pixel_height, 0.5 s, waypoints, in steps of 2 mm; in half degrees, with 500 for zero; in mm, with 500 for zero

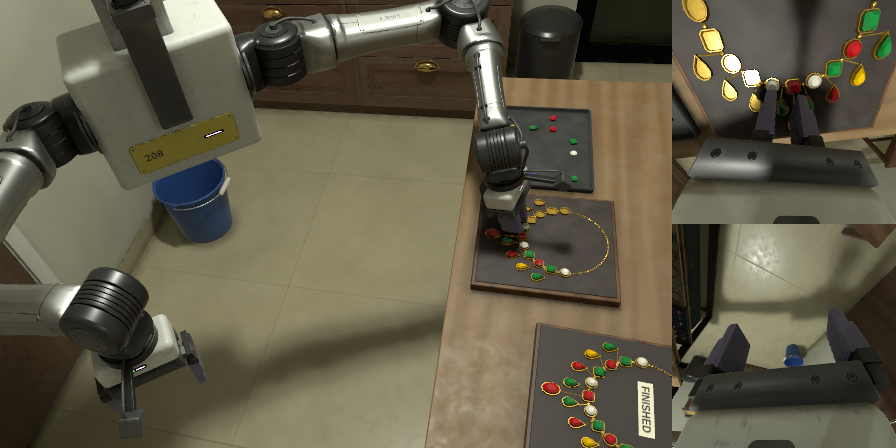R -323 689 367, 0 100 0, -92 0 -40, 94. L 234 890 774, 22 97 -13, -51 0 -86, 20. Camera 1742, -9 74 67, 99 13 0

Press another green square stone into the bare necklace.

R159382527 L555159433500459499500
